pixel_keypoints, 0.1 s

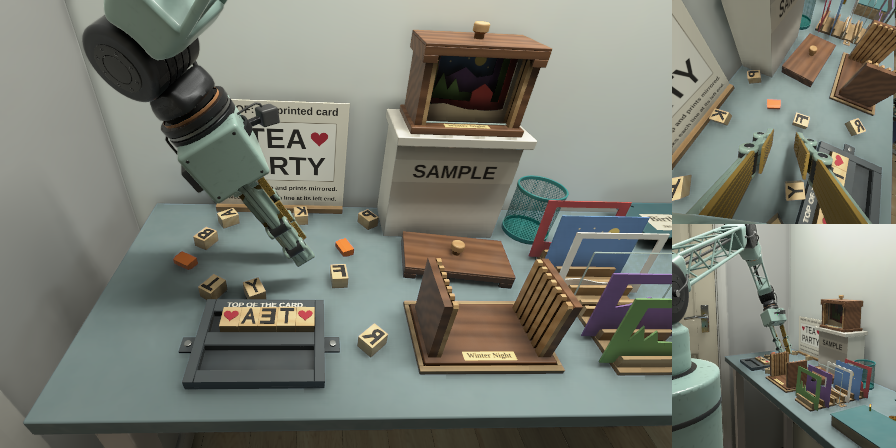R -67 29 626, 41 64 65, 32 57 -76, 41. Camera 471, 5 -80 -60

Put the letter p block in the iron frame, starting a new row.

R435450558473489558488520562
